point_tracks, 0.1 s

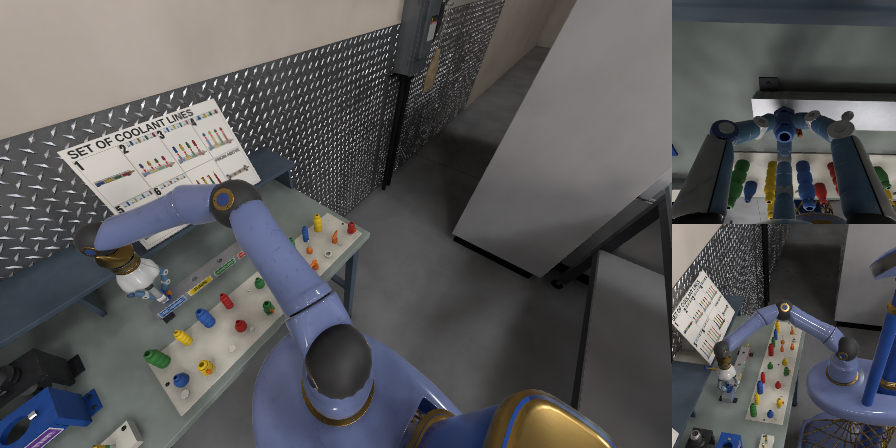R -509 202 713, 0 67 74, 93 -27 25, 20, tips 0 -17 146, 16 9 146, -16 10 145. Base. Camera 730, 0 -67 -74
0: (134.0, 270.8, 0.625)
1: (151.1, 295.3, 0.708)
2: (166.4, 290.6, 0.718)
3: (0.000, -0.017, 0.146)
4: (0.016, 0.009, 0.146)
5: (-0.016, 0.010, 0.145)
base: (0.000, 0.000, 0.000)

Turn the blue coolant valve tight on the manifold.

0: (134.1, 270.8, 0.625)
1: (154.1, 294.3, 0.711)
2: (163.6, 291.5, 0.716)
3: (0.000, -0.009, 0.141)
4: (0.002, 0.003, 0.139)
5: (-0.005, 0.002, 0.139)
